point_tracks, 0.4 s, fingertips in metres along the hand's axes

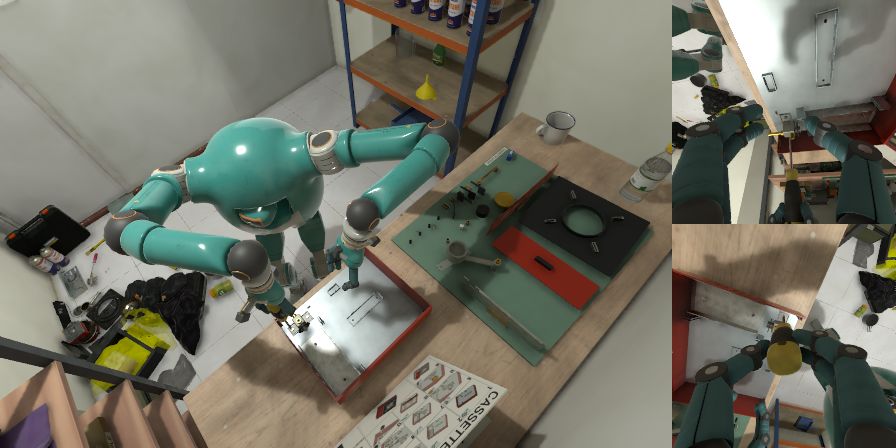R -142 199 816, 7 57 82, -89 -33 31, 22, tips 0 -21 144, 12 17 145, -12 19 146. L 11 136 908, -20 66 72, 43 72 -55, 46, tips 0 32 145, 12 -31 147, -12 -31 146. Base. Camera 972, -13 -54 -83
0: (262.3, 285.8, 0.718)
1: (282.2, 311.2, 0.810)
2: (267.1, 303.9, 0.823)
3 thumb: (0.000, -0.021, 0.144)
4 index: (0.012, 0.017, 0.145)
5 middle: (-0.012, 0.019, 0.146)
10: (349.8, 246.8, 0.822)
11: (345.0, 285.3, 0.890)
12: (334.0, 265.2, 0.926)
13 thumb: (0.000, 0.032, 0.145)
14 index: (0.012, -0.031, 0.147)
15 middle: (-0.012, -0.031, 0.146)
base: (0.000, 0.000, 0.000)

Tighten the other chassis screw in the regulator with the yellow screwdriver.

0: (260.3, 282.7, 0.722)
1: (280.6, 303.6, 0.819)
2: (269.7, 308.5, 0.815)
3 thumb: (0.000, 0.015, 0.124)
4 index: (0.012, -0.013, 0.129)
5 middle: (-0.012, -0.009, 0.132)
10: (349.8, 246.6, 0.821)
11: (345.0, 285.1, 0.890)
12: (334.1, 265.1, 0.926)
15 middle: (-0.012, -0.030, 0.146)
